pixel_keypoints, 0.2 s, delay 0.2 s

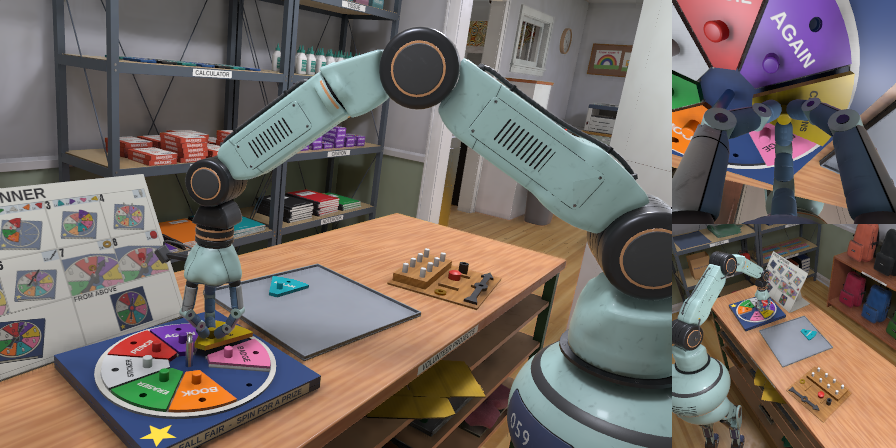R -208 173 921, -10 96 26, 69 -13 72, 9, tips 0 -12 146, 10 6 146, -13 7 146. Base. Camera 502, 10 -96 -27

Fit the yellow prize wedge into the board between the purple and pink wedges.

R378561507369665509380660502t500506497i491495495m508496496
